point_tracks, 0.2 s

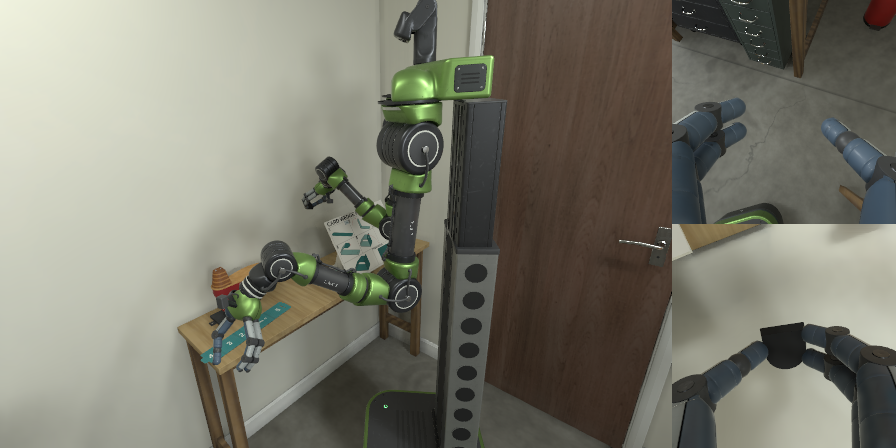R -114 -89 1586, -59 57 57, -72 -3 -70, 27, tips 0 -22 144, 12 23 146, -12 22 146. L -226 294 765, -15 93 -33, -87 3 50, 64, tips 0 41 146, 12 -40 146, -12 -40 147. Base. Camera 830, -6 -93 -36
0: (324.7, 186.1, 1.517)
1: (313.5, 203.5, 1.603)
2: (305.3, 202.7, 1.570)
3: (0.000, -0.022, 0.144)
4: (0.012, 0.023, 0.146)
5: (-0.012, 0.022, 0.146)
10: (243.4, 303.4, 0.804)
11: (216.5, 356.5, 0.786)
12: (244.5, 362.7, 0.744)
13: (0.000, 0.041, 0.146)
14: (0.012, -0.040, 0.146)
15: (-0.012, -0.040, 0.147)
base: (0.000, 0.000, 0.000)

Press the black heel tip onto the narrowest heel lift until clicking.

0: (324.9, 186.0, 1.518)
1: (312.3, 203.3, 1.598)
2: (306.7, 202.7, 1.576)
3: (0.000, 0.003, 0.133)
4: (0.012, -0.001, 0.136)
5: (-0.012, -0.001, 0.137)
10: (243.8, 302.8, 0.805)
11: (216.8, 355.9, 0.787)
12: (244.9, 362.1, 0.745)
13: (0.000, 0.042, 0.145)
15: (-0.012, -0.041, 0.147)
base: (0.013, 0.039, 0.030)
